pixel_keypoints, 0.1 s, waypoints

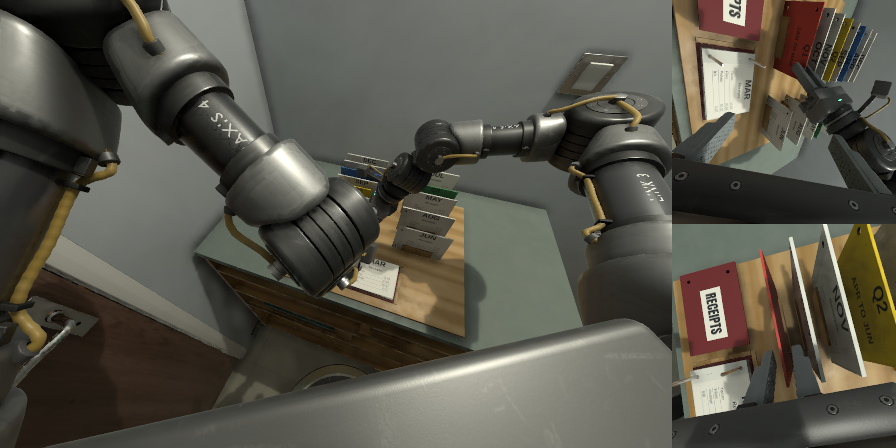R 77 -18 664, -41 45 79, 33 -73 59, 20. L 57 33 466, 37 -4 93, 24 -96 -13, 110. Base. Camera 611, 0 -63 -78

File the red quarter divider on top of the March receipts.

R548456500523497500526482500 L507533500534477500519565500 B500500500
